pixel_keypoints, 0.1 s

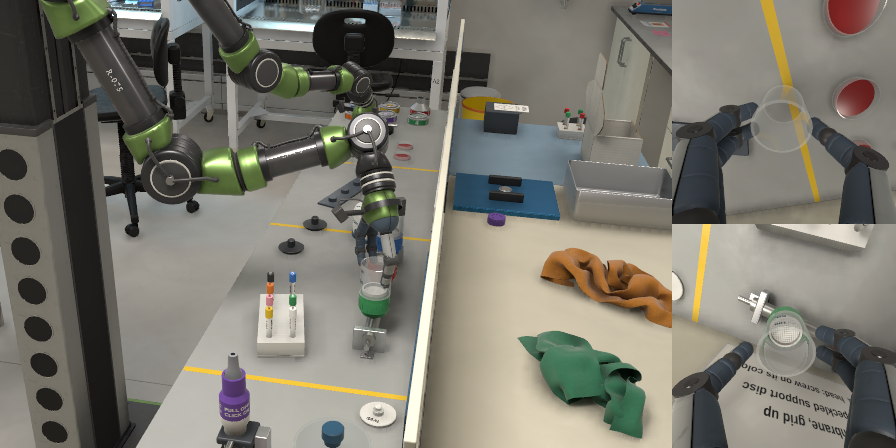R 73 79 1361, -3 90 43, -33 -42 85, 66, tips 0 -42 146, 12 41 147, -12 41 146. L 77 -218 2201, -4 90 43, 51 -36 79, 49, tips 0 32 145, 12 -34 147, -12 -33 146. Base. Camera 1622, 3 -90 -43

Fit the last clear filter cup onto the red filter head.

R543462495548568497530538494t500503500i500498500m500498501 L528320494530376492522383497t500476493i500522495m500520495 B500500500
